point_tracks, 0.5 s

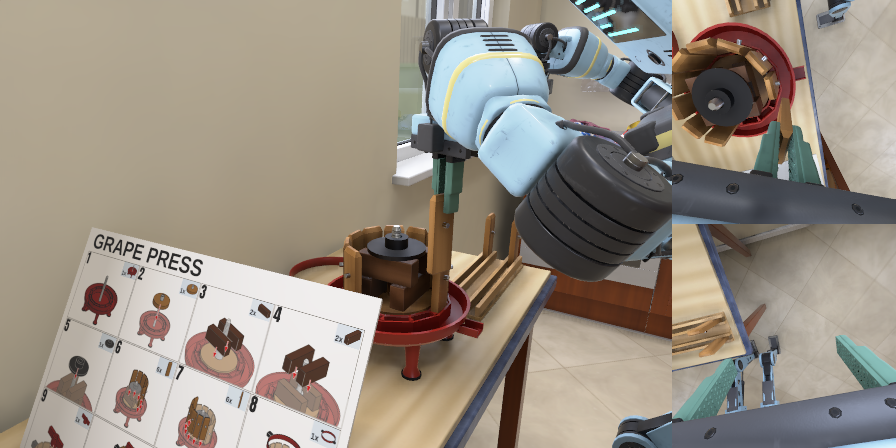R 494 -254 1244, 1 95 31, 57 -26 78, 110. L 157 -30 691, 1 95 31, 50 26 -83, 11. Base. Camera 1264, -1 -95 -31
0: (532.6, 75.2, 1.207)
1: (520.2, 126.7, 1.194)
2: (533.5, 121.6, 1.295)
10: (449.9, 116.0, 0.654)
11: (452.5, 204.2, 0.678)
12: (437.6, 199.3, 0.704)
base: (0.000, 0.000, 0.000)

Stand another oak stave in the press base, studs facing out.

0: (532.4, 75.4, 1.208)
1: (520.0, 126.8, 1.194)
2: (533.3, 121.7, 1.296)
10: (432.6, 163.9, 0.682)
11: (432.4, 245.8, 0.712)
12: (424.3, 241.5, 0.729)
